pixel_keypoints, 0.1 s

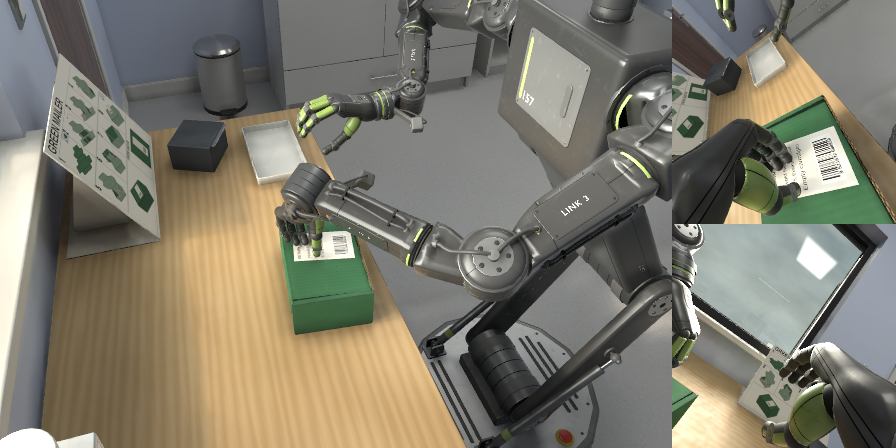R -41 -172 1170, -71 67 22, -61 -42 -67, 58, tips 15 10 124, 21 83 126, 4 83 125, -12 84 122, -27 86 109. L -43 37 1074, 10 78 62, 33 56 -76, 24, tips 15 -27 125, 21 -67 126, 4 -65 125, -12 -67 122, -28 -69 110. Base. Camera 1641, -1 -75 -66

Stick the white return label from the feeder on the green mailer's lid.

R520312500t500501500i500500500r500500500l500499500 L466440490483539475469498507t500517500i500475498m500468500r500486500l500486500 B500500500
